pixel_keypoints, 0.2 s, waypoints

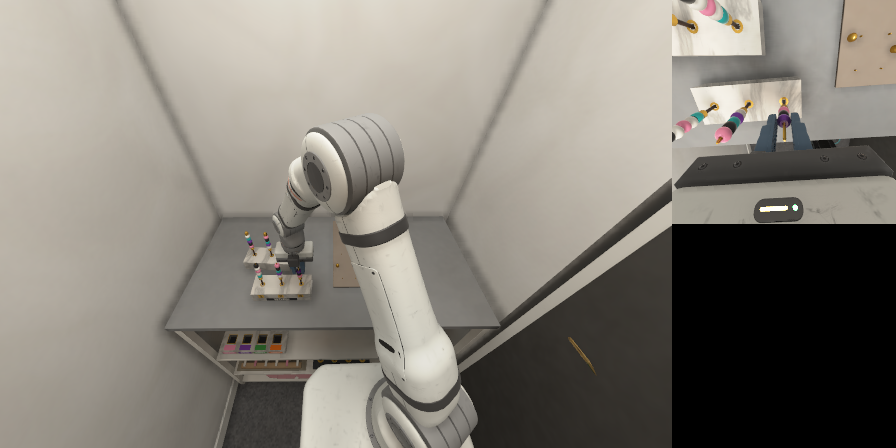R -126 154 755, 0 72 69, 100 -2 2, 18. Base. Camera 1617, 0 -72 -69

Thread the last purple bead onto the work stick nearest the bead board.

R457532500454567500470566500 B500500500
